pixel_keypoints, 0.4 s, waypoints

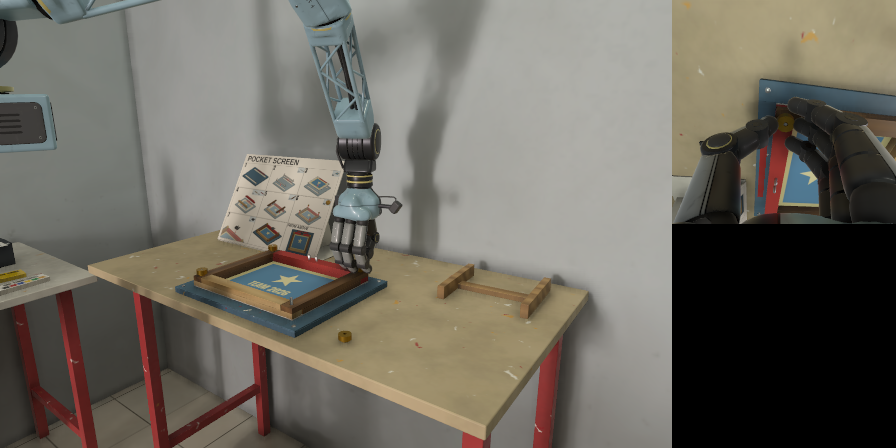R 55 87 1139, 1 98 22, -56 19 -80, 20, tips 0 -20 175, 30 13 176, 0 23 179, -30 13 176. Camera 433, -2 -97 -25

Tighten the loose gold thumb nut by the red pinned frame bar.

R523479496528554485518554509t500507497i500501500m500490497r500501500
